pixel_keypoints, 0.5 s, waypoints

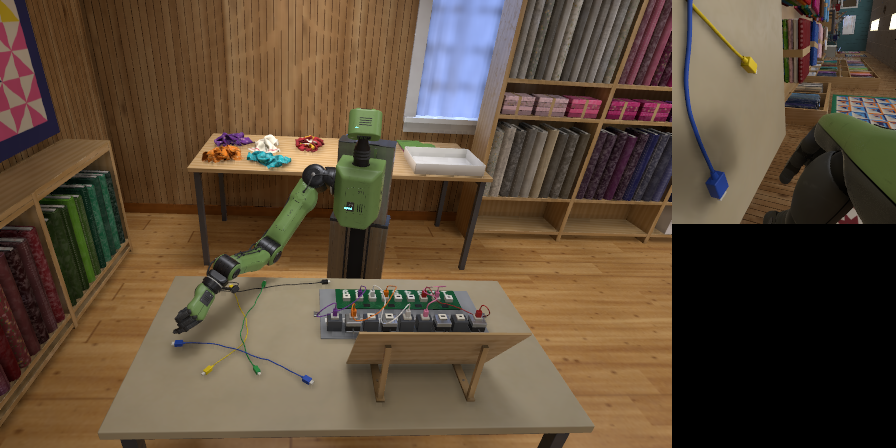R -478 306 1228, -82 56 13, 19 47 -86, 18, tips 15 24 124, 15 70 126, 7 43 74, -10 40 66. Base. Camera 1801, 6 -88 -47

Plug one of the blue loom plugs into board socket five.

R374642524347665530345682524t500500500i500500500m500500500r500500499 B500500500
